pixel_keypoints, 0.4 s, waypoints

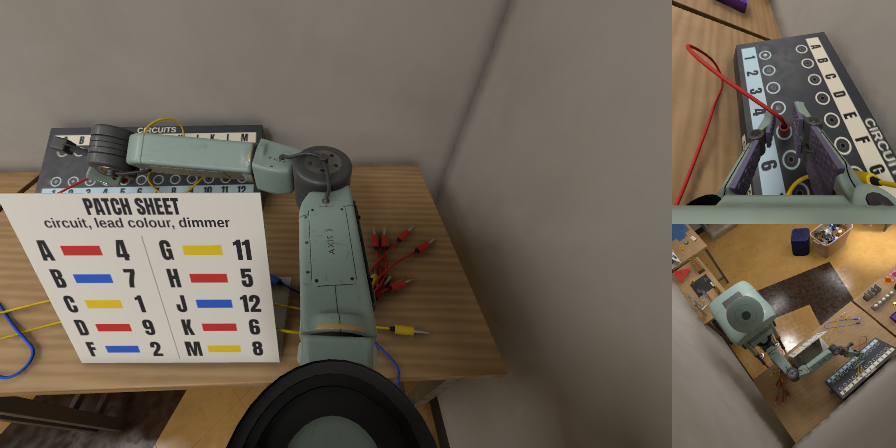R -552 -126 621, -70 0 72, 22 -95 21, 22. Base. Head -2 47. Camera 1313, 0 -68 -73

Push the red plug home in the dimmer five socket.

R264400462 B500500500
